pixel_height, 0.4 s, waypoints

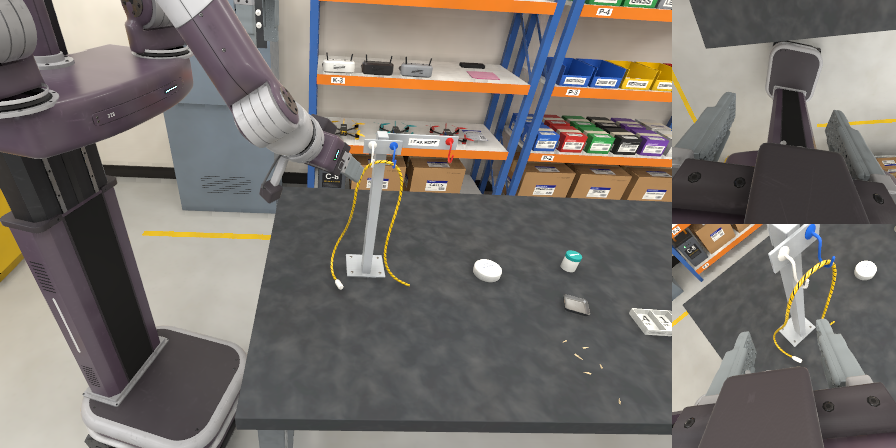R 20 307 622, 43 62 66, 83 1 -56, 64. L -135 145 815, 0 100 0, -26 0 -97, 94. Base. Camera 626, 3 57 82, 100 -5 0

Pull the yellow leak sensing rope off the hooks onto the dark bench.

R353178277500500500476 L259038481 B500500500
